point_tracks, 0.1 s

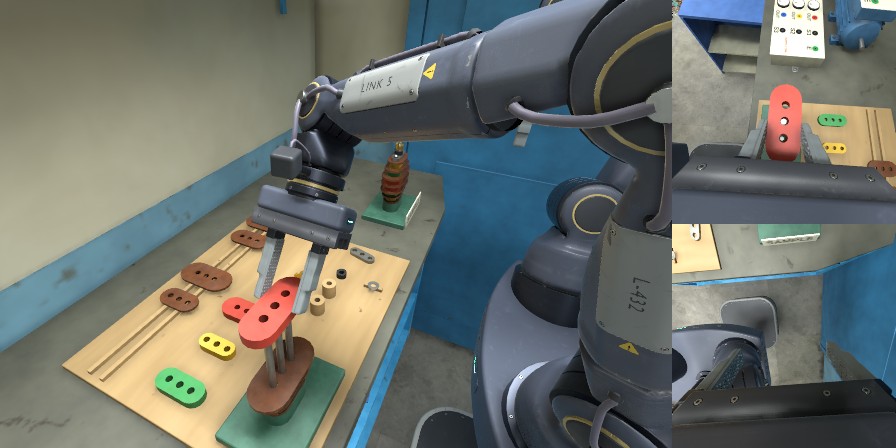R 389 -195 741, -2 83 56, 42 -50 76, 110. L -64 85 419, -28 96 1, -89 -27 36, 43. Base. Camera 534, 2 -83 -56
0: (539.6, 69.1, 0.674)
1: (519.1, 140.3, 0.692)
2: (520.8, 121.6, 0.790)
10: (309.2, 197.1, 0.417)
11: (259.5, 285.4, 0.430)
12: (303.7, 303.3, 0.408)
base: (0.000, 0.000, 0.000)

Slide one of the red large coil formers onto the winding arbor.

0: (539.6, 69.1, 0.674)
1: (519.0, 140.3, 0.692)
2: (520.7, 121.6, 0.790)
10: (309.6, 199.4, 0.419)
11: (263.4, 288.5, 0.430)
12: (300.4, 303.7, 0.411)
